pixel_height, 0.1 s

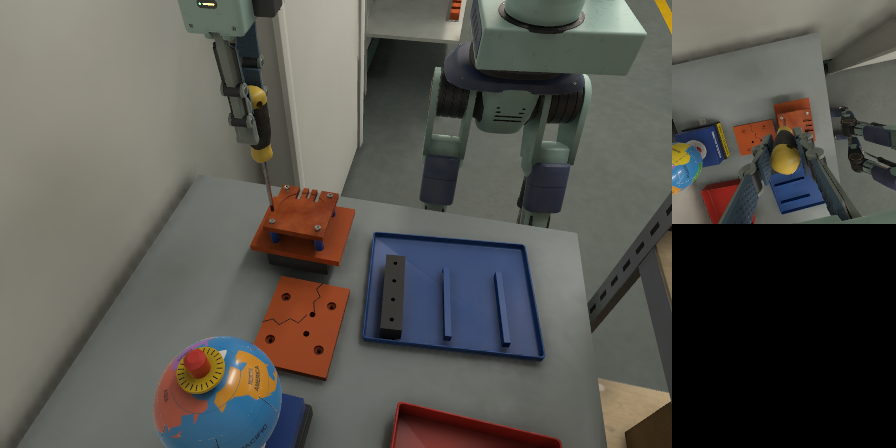R -113 313 454, -1 100 0, 18 1 98, 32. Base. Camera 589, -2 75 66, 100 3 0

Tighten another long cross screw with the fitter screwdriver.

R256103281500459500491 B500500500
